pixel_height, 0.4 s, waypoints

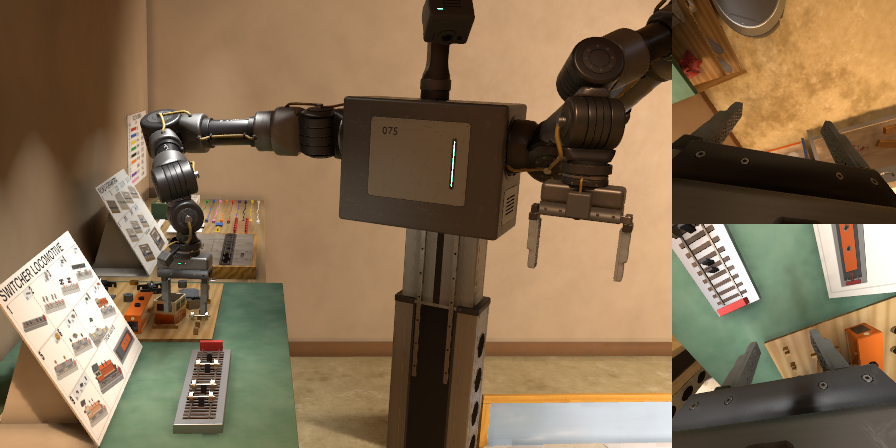R -312 512 1459, 0 100 0, -100 0 5, 70. L 362 256 981, 0 100 0, 89 0 -45, 110. Base. Camera 605, 1 21 98, 100 -4 0

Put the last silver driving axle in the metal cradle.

R169284098500513499500 L574265349 B500500500
